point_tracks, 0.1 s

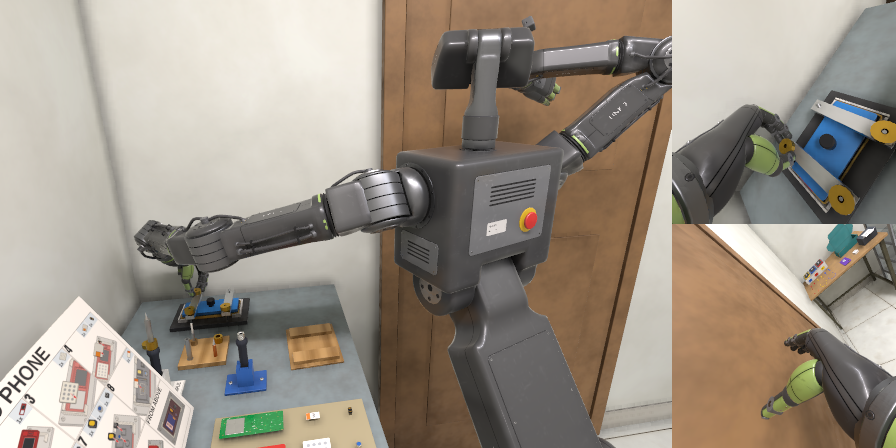R 514 -376 1064, 10 -18 98, 98 21 -6, 96, tips 15 -12 123, 21 106 124, 4 106 125, -13 107 122, -28 104 102. L -392 185 1110, 3 95 31, -29 31 -91, 18, tips 16 -31 124, 24 -64 125, 6 -65 124, -10 -42 56, -22 -42 51. Base. Camera 578, -2 -95 -32
0: (545.8, 74.3, 0.946)
1: (505.2, 78.8, 1.067)
2: (548.7, 86.9, 1.060)
3: (0.015, -0.012, 0.123)
4: (0.021, 0.106, 0.124)
5: (0.004, 0.106, 0.125)
6: (-0.013, 0.107, 0.122)
7: (-0.028, 0.104, 0.102)
10: (188.8, 249.2, 1.073)
11: (190.6, 292.2, 1.093)
12: (199.0, 286.0, 1.127)
13: (0.016, -0.031, 0.124)
14: (0.024, -0.064, 0.125)
15: (0.006, -0.065, 0.124)
16: (-0.010, -0.042, 0.056)
17: (-0.022, -0.042, 0.051)
base: (0.000, 0.000, 0.000)

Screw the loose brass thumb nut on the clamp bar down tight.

0: (545.7, 74.5, 0.947)
1: (505.1, 78.9, 1.068)
2: (548.5, 87.0, 1.061)
10: (189.8, 249.0, 1.075)
11: (191.9, 291.9, 1.095)
12: (199.0, 285.9, 1.129)
13: (0.016, -0.030, 0.124)
14: (0.023, -0.065, 0.125)
15: (0.006, -0.066, 0.124)
16: (-0.010, -0.041, 0.056)
17: (-0.021, -0.041, 0.052)
